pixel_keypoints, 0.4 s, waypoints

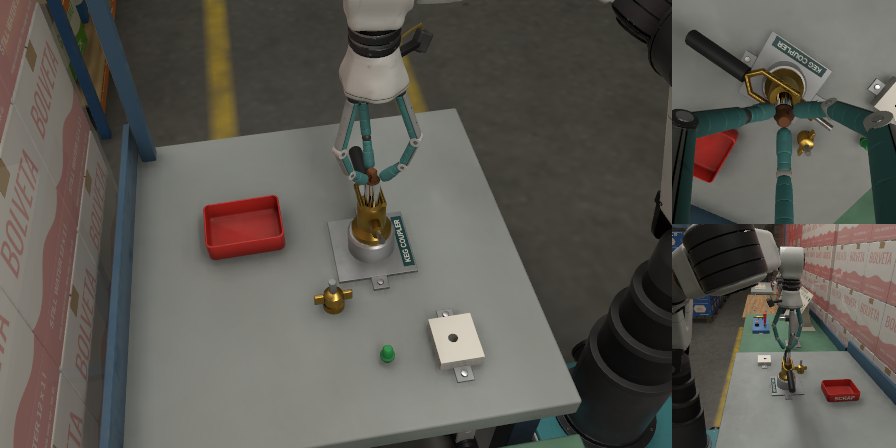R 50 -73 912, 3 65 76, 20 74 -64, 20, tips 0 -16 200, 14 8 200, -14 8 200. Camera 814, -3 -65 -76

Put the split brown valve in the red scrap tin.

R536318502533411497537431506t500508498i490494497m509494497
